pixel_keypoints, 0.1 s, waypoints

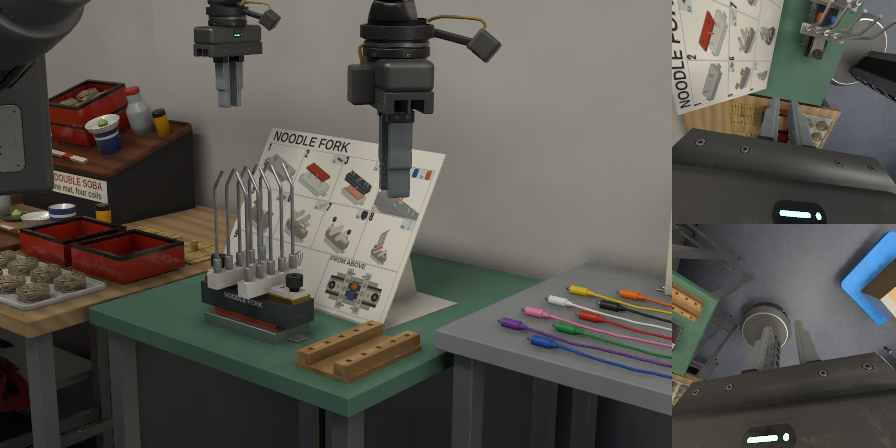R 57 -42 987, 0 97 24, 17 24 -96, 28. L -177 -208 1678, 0 97 24, -68 18 -71, 13. Base. Camera 549, 0 -97 -24

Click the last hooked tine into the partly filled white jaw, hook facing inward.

done
